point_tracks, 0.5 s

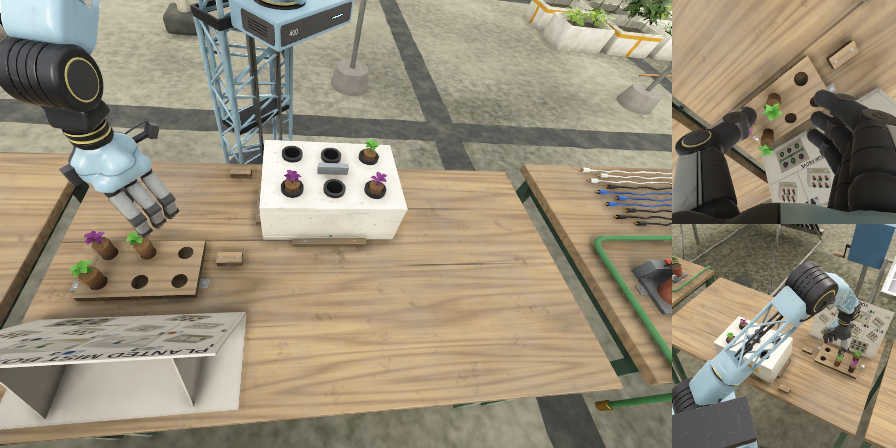R -399 -33 631, -9 59 80, 81 51 -28, 73, tips 0 -49 176, 30 46 178, 0 47 178, -30 47 178. Camera 716, 12 -58 -81
0: (110.1, 163.2, 0.534)
1: (125.0, 195.9, 0.644)
2: (153.9, 218.5, 0.618)
3: (0.000, -0.049, 0.176)
4: (0.030, 0.046, 0.178)
5: (0.000, 0.047, 0.178)
6: (-0.030, 0.047, 0.178)

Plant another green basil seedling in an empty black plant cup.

0: (95.2, 185.8, 0.558)
1: (111.6, 213.8, 0.667)
2: (139.1, 236.4, 0.641)
4: (0.030, 0.047, 0.178)
